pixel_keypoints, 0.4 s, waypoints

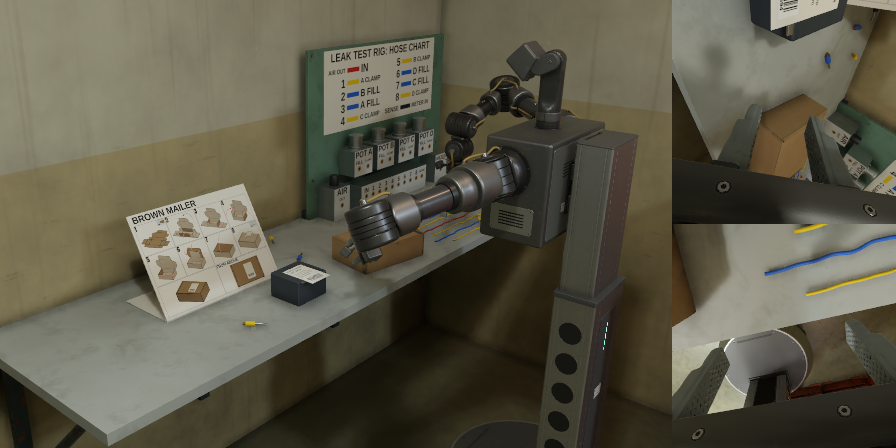R 393 -51 2445, -3 93 37, 65 -26 71, 106. L 49 82 2057, -32 36 88, -38 -90 23, 40. Base. Camera 1721, 1 -94 -34

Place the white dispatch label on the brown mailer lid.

R637424500624483499643469500 L517548454495544455500575458 B500500500
